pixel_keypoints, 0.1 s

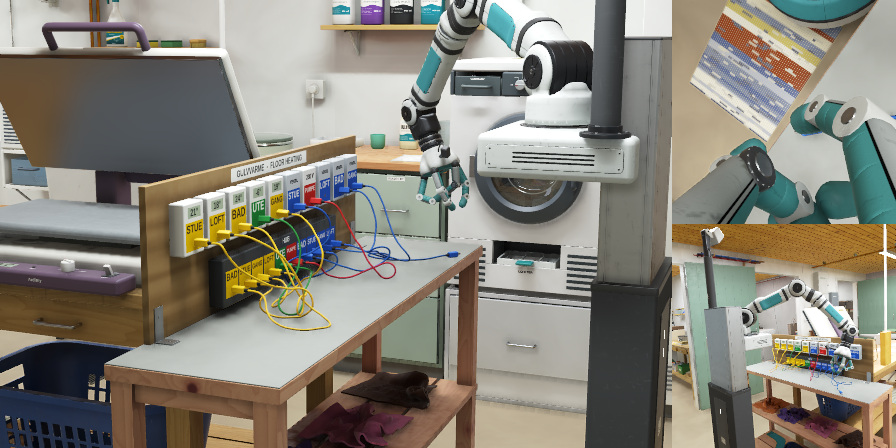R 292 -48 2643, 35 93 -11, -63 31 71, 39, tips 0 28 100, 20 -6 147, 16 22 108, -16 22 108, -20 -6 146. Base. Camera 562, 0 -98 -18

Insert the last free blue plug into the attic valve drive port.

R599409499626470504610481500t500500500i500501500m500500500r500500499l500500500 B500500500
